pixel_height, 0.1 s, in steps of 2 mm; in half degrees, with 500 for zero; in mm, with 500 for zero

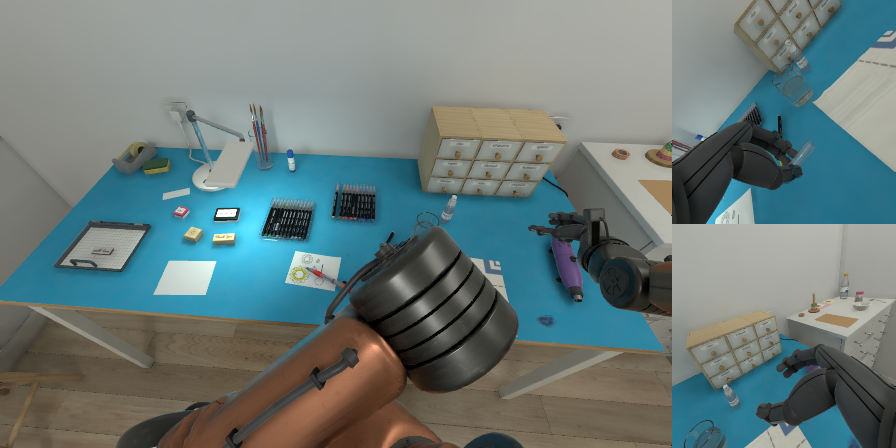R 414 430 369, -40 56 73, 89 5 45, 46, tips 13 9 105, 20 67 106, 5 69 105, -8 33 56. L 158 633 384, 8 100 -1, -10 -1 -100, 6, tips 12 -28 105, 20 -47 105, 5 -46 106, -9 -37 47. Camera 1459, 0 76 65, 100 0 0

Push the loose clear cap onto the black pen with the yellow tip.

R539219512493508497485t500508500i500494500m500493500r500500500 L392267420498501489494t500489496i498504498m500506497r500500500
